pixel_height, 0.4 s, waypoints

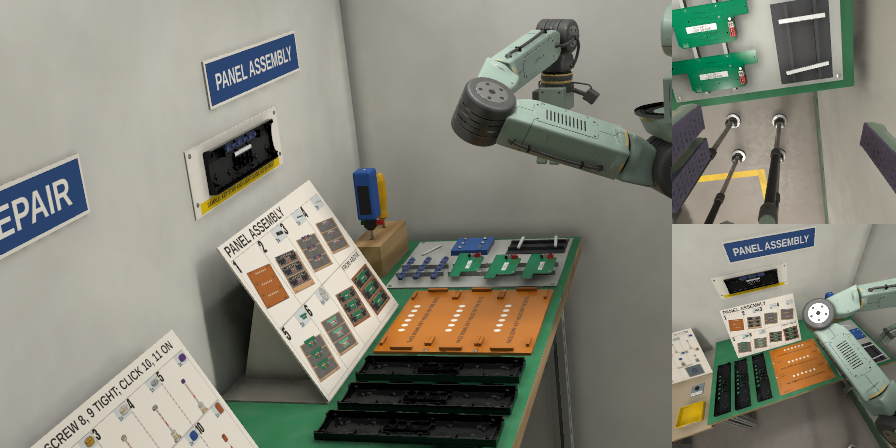R 398 483 2073, -7 100 2, 46 2 89, 111. Base. Camera 694, -3 27 96, 99 13 0

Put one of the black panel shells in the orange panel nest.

R493184155512517553480 B500500500
